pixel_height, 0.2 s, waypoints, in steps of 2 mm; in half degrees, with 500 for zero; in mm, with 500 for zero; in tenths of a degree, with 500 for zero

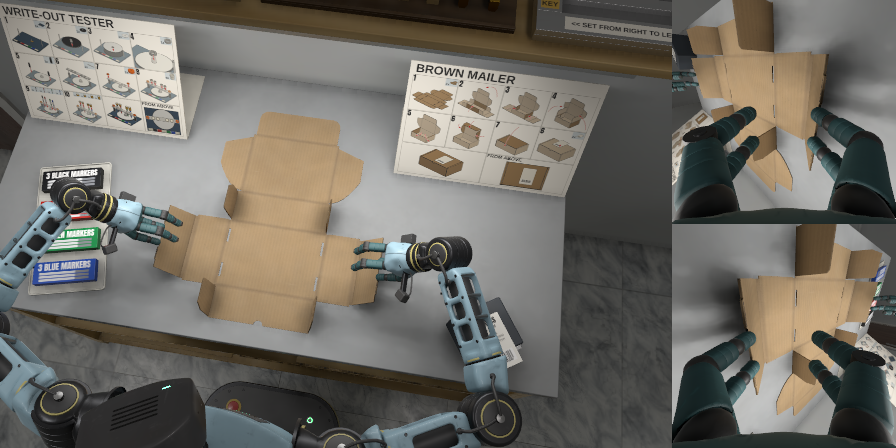R 53 1248 348, -66 75 12, -74 -67 12, 57, tips 19 -37 130, 19 37 131, -19 37 131, -19 -37 131. L -406 1246 426, 66 75 -10, -73 67 13, 56, tips 19 35 130, 19 -37 131, -19 -37 131, -19 35 131. Base. Camera 2165, -2 94 33, 100 2 0

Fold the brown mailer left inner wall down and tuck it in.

R377264457498499495493t500507500i500500500m500500500r500506500 L157230457500501505494t500496501i500500500m500500500r500496500 B500500500
